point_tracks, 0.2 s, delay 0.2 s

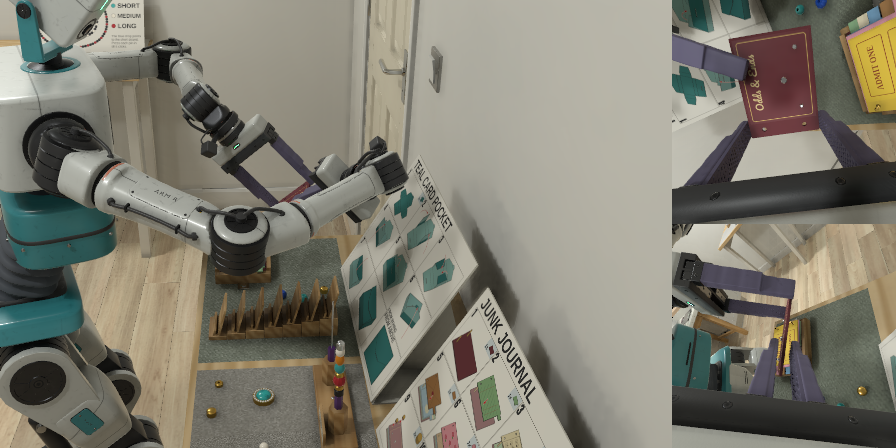R -66 -37 1500, -59 19 78, 67 66 34, 17. L -92 -69 1585, 67 65 35, -73 49 48, 95. Base. Camera 865, 2 -88 -48
0: (337.4, 190.4, 1.406)
1: (294.7, 198.0, 1.494)
2: (307.5, 210.5, 1.507)
10: (249.7, 150.1, 1.543)
11: (271.7, 203.9, 1.613)
12: (310.6, 175.4, 1.557)
base: (0.000, 0.000, 0.000)

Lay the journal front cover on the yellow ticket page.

0: (358.3, 187.3, 1.344)
1: (312.5, 195.3, 1.432)
2: (325.7, 208.4, 1.445)
10: (246.8, 148.7, 1.544)
11: (263.1, 203.4, 1.612)
12: (302.8, 180.6, 1.571)
